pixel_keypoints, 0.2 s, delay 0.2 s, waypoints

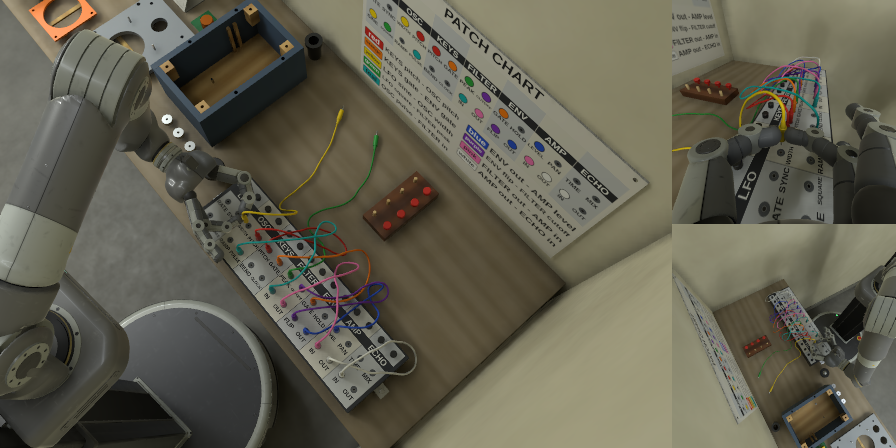R -189 -12 1147, 77 63 10, -60 76 -25, 3, tips 0 -16 158, 30 90 178, 0 10 161, -30 90 178. Base. Camera 1184, -2 -32 -95

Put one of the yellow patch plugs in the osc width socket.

R361437517409487513404497514t500510493i500503499m500486491r500503499 B500500500
